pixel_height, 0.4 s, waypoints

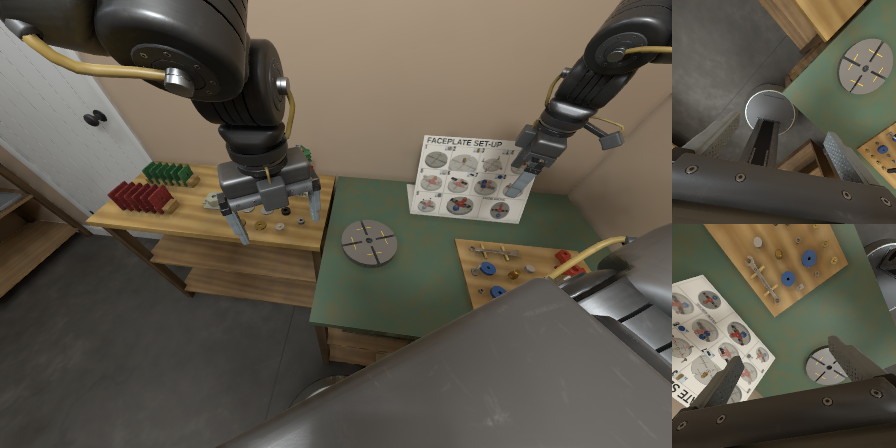R 430 331 438, 1 100 7, -51 6 -86, 110. L -93 285 246, 0 100 0, 92 0 40, 110. Base. Camera 674, 0 76 65, 100 0 0

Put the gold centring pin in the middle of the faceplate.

R545181335501440494500 L280223389500500500500 B500500500
